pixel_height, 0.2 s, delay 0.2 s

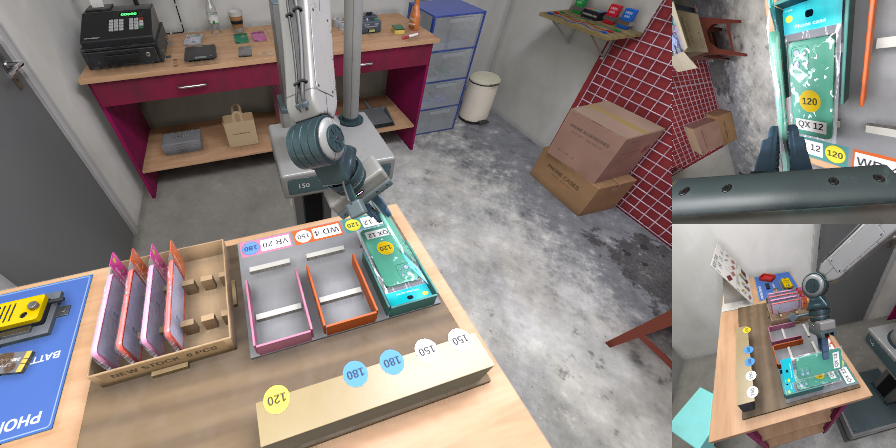R 87 451 456, 54 83 16, -79 56 -24, 10. Base. Camera 595, -1 73 69, 100 1 0

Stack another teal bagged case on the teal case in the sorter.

R383218125500500500497 B500500500
